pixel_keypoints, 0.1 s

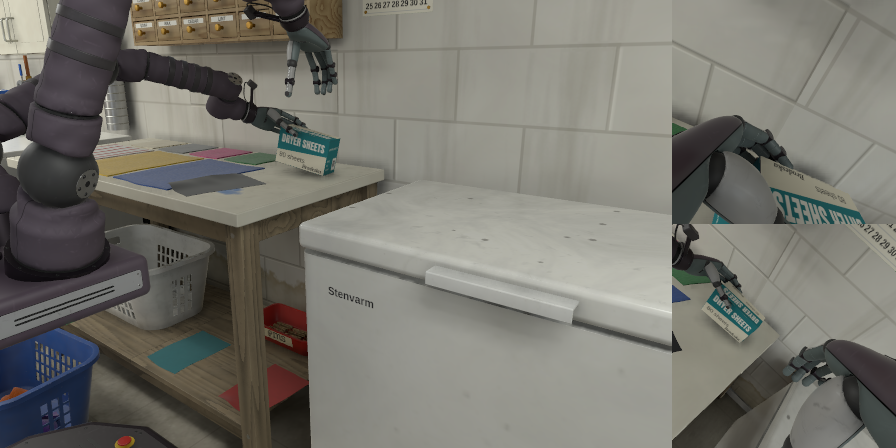R -72 -307 1216, 1 95 30, 48 -27 84, 114, tips 15 -25 137, 21 109 141, 4 109 141, -13 110 136, -28 111 118. L -110 -287 1629, 86 50 -8, -26 29 -92, 76, tips 15 17 140, 21 -73 141, 4 -75 140, -13 -76 136, -28 -78 121. Camera 1181, -2 -95 -30

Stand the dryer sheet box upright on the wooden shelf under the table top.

R466217500t500500500i500500500 L425322485453352489462348481t500488504i500509498m500505498r500503499l500503500
